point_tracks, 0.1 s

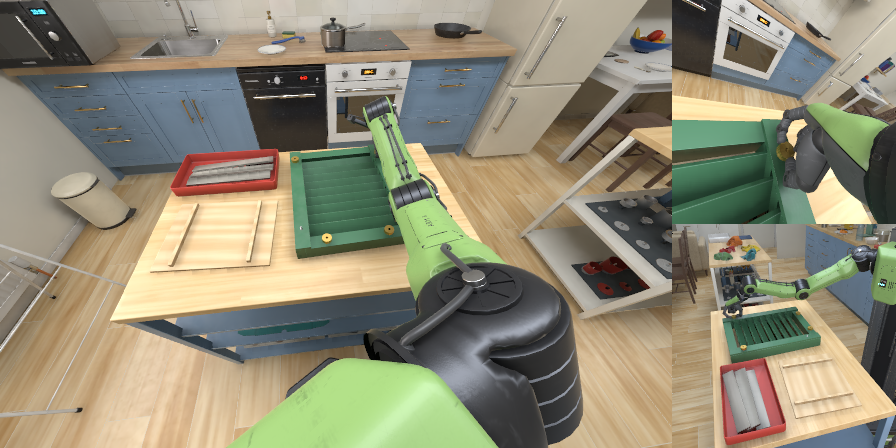R 154 -257 821, 0 62 79, 50 -68 53, 4, tips 6 34 106, 30 60 108, 6 44 72, -10 41 64. Base. Head -35 52. Camera 540, 0 -62 -79
0: (382.4, 121.1, 0.727)
1: (375.7, 154.7, 0.815)
2: (378.3, 151.3, 0.828)
3: (0.006, 0.034, 0.106)
4: (0.030, 0.060, 0.108)
5: (0.006, 0.044, 0.072)
6: (-0.010, 0.041, 0.064)
base: (0.000, 0.000, 0.000)
head: (-0.609, 0.906)

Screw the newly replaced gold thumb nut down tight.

0: (382.5, 121.1, 0.727)
1: (375.9, 154.4, 0.816)
2: (378.1, 151.6, 0.827)
3: (0.010, 0.037, 0.105)
4: (0.026, 0.056, 0.106)
5: (0.006, 0.044, 0.071)
6: (-0.010, 0.041, 0.063)
head: (-0.608, 0.906)
